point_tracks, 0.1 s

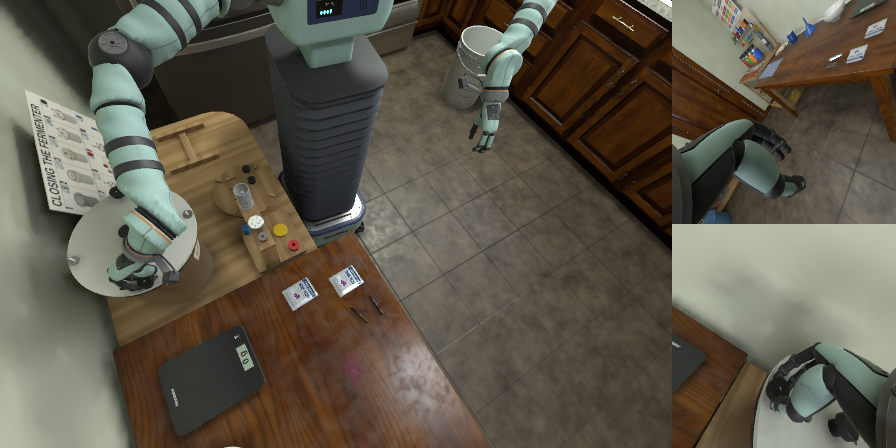R -389 118 616, -6 49 87, -95 23 -19, 15, tips 6 24 103, 20 52 105, 0 52 105. L 396 -234 866, -7 43 90, -12 -90 42, 32, tips 13 -17 104, 17 -61 105, 3 -62 105. Base. Camera 868, 7 -44 -90
0: (109.0, 258.1, 0.512)
1: (153.1, 278.6, 0.620)
2: (134.5, 283.2, 0.613)
3: (0.006, 0.024, 0.103)
4: (0.020, 0.052, 0.105)
5: (0.000, 0.052, 0.105)
10: (496.4, 109.0, 0.758)
11: (470.3, 134.3, 0.877)
12: (476.1, 148.7, 0.855)
13: (0.013, -0.017, 0.104)
14: (0.017, -0.061, 0.105)
15: (0.003, -0.062, 0.105)
base: (0.000, 0.000, 0.000)

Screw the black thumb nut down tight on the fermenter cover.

0: (109.4, 257.4, 0.511)
1: (148.9, 279.0, 0.618)
2: (138.3, 280.7, 0.614)
3: (0.024, 0.068, 0.073)
4: (0.017, 0.020, 0.086)
5: (0.004, 0.036, 0.097)
10: (496.4, 109.1, 0.758)
11: (470.3, 134.3, 0.877)
12: (476.1, 148.8, 0.855)
13: (0.013, -0.016, 0.104)
